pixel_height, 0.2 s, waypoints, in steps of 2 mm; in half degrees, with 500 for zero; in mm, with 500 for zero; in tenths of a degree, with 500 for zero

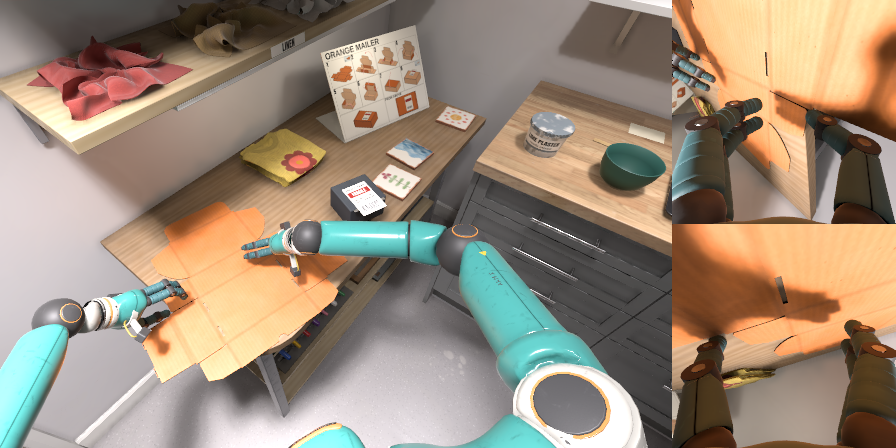R -153 752 576, -46 74 49, -85 -20 -49, 126, tips 0 -75 146, 12 74 147, -12 74 147. L -366 748 400, 41 74 53, -59 66 -46, 47, tips 0 33 145, 12 -32 146, -12 -32 146. Base. Camera 1582, 1 76 65, 100 -2 0

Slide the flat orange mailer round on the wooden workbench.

R273244414499500501500t500499500 L171303416500500500501t500500500i500500500m500500500 B500500500
